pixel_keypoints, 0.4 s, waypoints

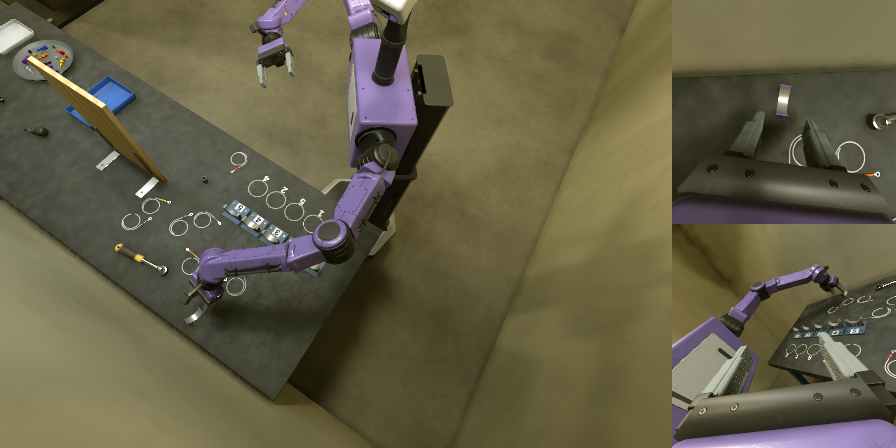R -194 -482 1064, 15 96 -25, -93 22 28, 94. L -420 242 1006, -44 63 64, -68 -70 22, 54. Base. Camera 1132, 8 -37 -93

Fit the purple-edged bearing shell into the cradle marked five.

R437236500456271500426289500 L372589512358605511372631511 B500500500
